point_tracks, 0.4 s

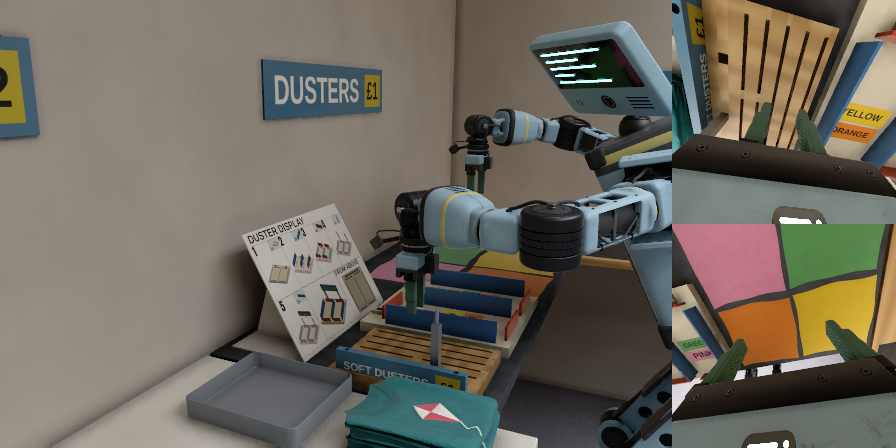R 443 -100 1833, 1 98 20, 47 -19 86, 110. L 167 170 1221, 1 98 21, 47 -19 86, 36. Base. Camera 551, -1 -98 -21
0: (476.5, 153.4, 1.808)
1: (469.4, 194.3, 1.777)
2: (480.2, 188.6, 1.889)
10: (415.3, 248.8, 1.195)
11: (418.8, 299.7, 1.245)
12: (409.5, 308.1, 1.197)
base: (0.000, 0.000, 0.000)

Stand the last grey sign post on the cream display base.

10: (412.1, 259.6, 1.116)
11: (416.1, 313.6, 1.166)
12: (405.9, 323.1, 1.117)
